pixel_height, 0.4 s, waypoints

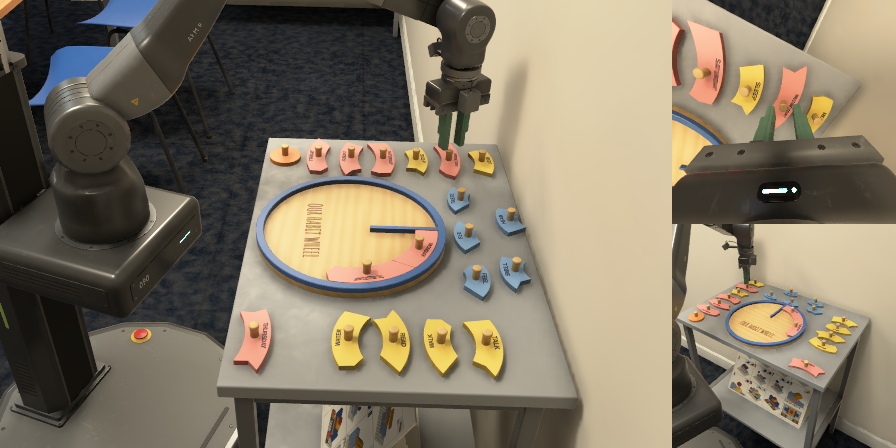R 225 632 1143, 0 100 0, 89 0 47, 24. Camera 681, 1 59 81, 100 -2 0

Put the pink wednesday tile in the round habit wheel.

R449150028
